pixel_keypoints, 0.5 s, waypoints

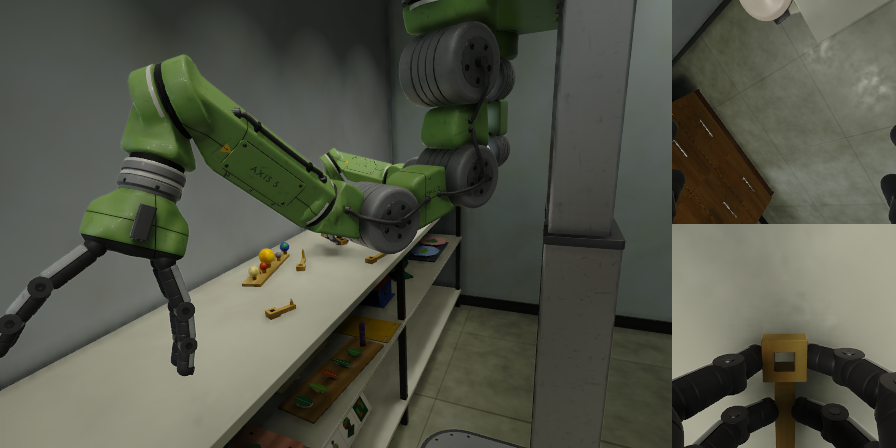R 10 50 1344, 7 96 25, -83 20 -53, 19, tips 19 -17 145, 18 18 146, -18 11 144, -18 -11 144. L -217 115 373, -20 96 -18, 84 27 48, 126, tips 18 74 147, 18 -74 147, -18 -74 147, -18 74 147. Base. Camera 437, -7 -96 -25

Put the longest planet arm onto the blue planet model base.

R504424532509475529503478532t500531482i500456470m500464476r500535477 L304499499 B500498500
